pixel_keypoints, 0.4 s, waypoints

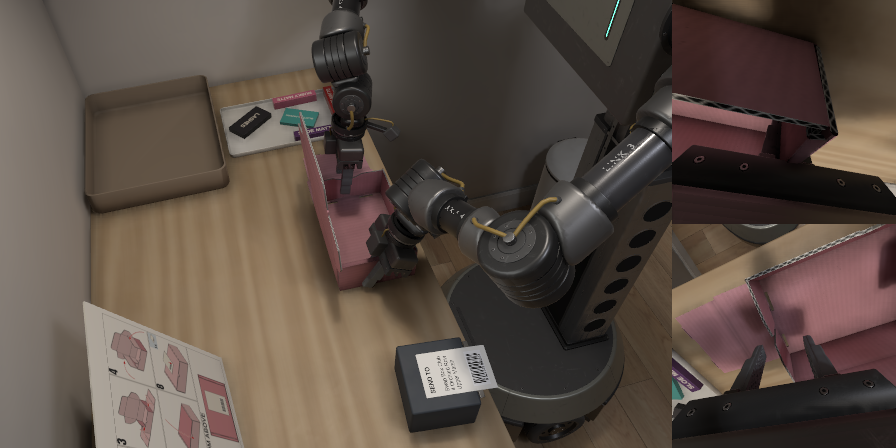R 15 -95 1264, -7 69 72, 12 73 -68, 53. L 62 102 1164, -44 67 60, 24 73 -64, 10. Camera 1770, -3 -65 -76

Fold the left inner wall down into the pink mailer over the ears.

R499311522496363531508411498 L562519503532587504529572501
